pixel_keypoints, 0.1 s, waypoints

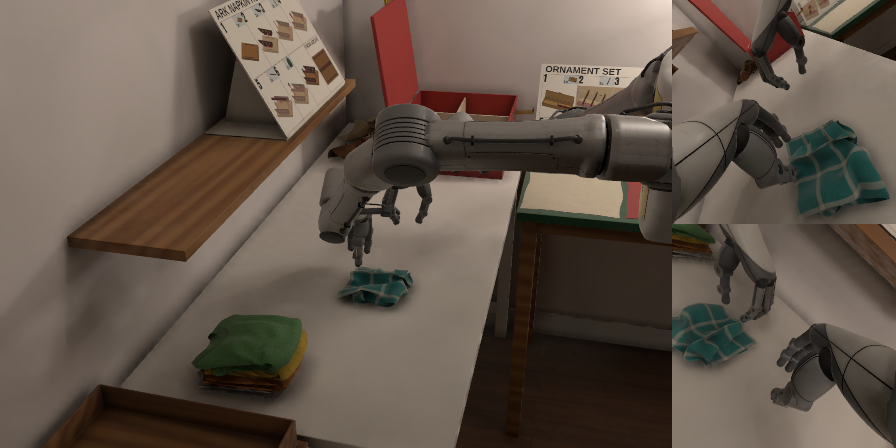R 166 -15 1770, 0 89 45, -99 -5 11, 35, tips 14 26 134, 25 76 136, 7 76 135, -11 76 131. L 55 64 1666, 4 88 47, -18 47 -86, 37, tips 14 -24 134, 25 -77 136, 6 -77 136, -11 -78 131. Base. Camera 888, -4 -89 -45

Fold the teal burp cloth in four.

R573417500581490500561488500t500500500i500500500m500500500 L523486515521570512527548515t500500500i500500500m500500500r500500500 B500500500
